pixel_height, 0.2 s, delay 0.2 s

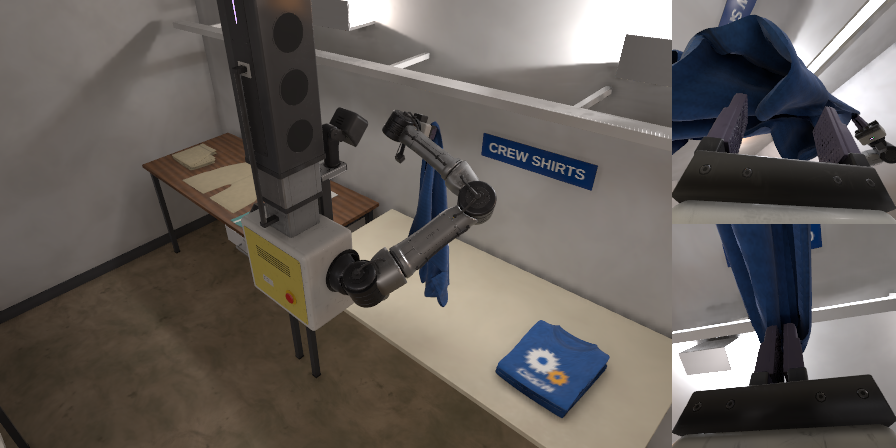R 261 653 1477, 66 43 61, -68 0 73, 5. L 195 1155 1497, 65 -53 54, -64 -77 2, 72. Base. Camera 1529, -4 55 83, 100 7 0

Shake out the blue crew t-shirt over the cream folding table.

R429131877500500500495 L407253367530500509500 B500500500
